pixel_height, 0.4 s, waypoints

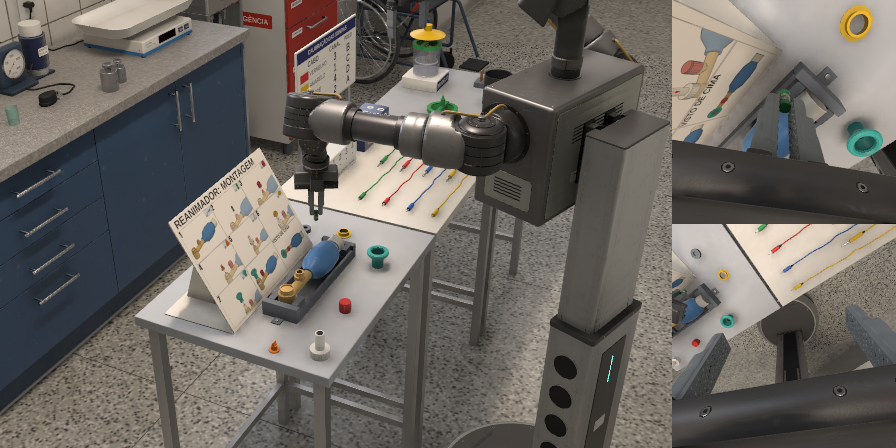R 185 735 2225, 0 100 0, 72 0 70, 110. L -54 1136 1975, -1 100 1, 100 1 7, 11. Camera 1265, 0 51 86, 100 0 0

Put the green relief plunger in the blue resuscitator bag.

R406027530500500500500 L302244129499466499497
